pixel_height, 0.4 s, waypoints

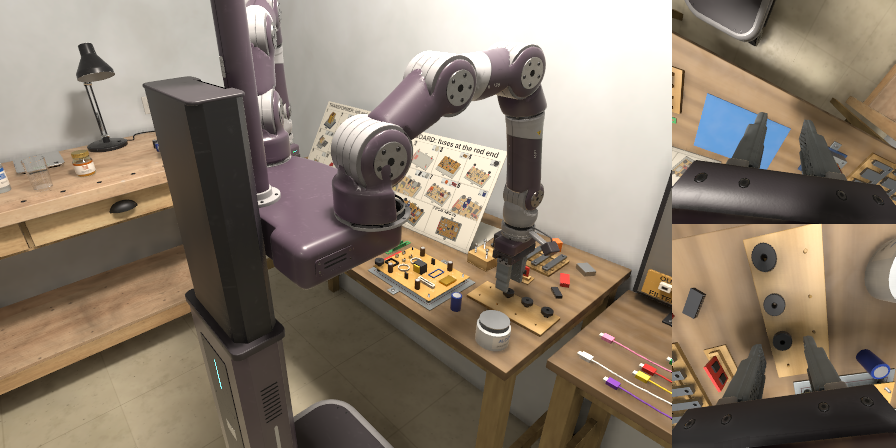R 376 624 852, -1 100 -1, -78 -1 -62, 47. L -182 518 1265, 0 100 0, -81 0 58, 40. Base. Camera 678, -2 47 88, 100 5 0

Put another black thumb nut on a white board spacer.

R508282049500500499500 L285181160 B500500500
